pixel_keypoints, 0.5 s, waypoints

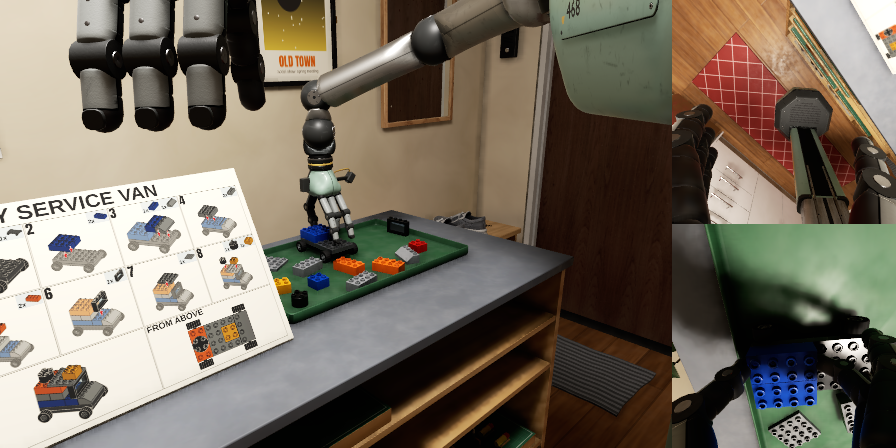R -31 10 1129, 4 96 28, 61 20 -77, 56, tips 0 -39 144, 23 78 145, 0 35 146, -23 79 144. L -69 -77 261, 3 96 29, 10 -29 95, 126, tips 0 76 145, 23 -74 147, 0 -74 147, -23 -74 147. Base. Camera 397, -4 -96 -29

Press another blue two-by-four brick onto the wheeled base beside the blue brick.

R484436501480504496495511506t500529493i500500500m500457484r500500500 L350067509413296506315301509 B500500500
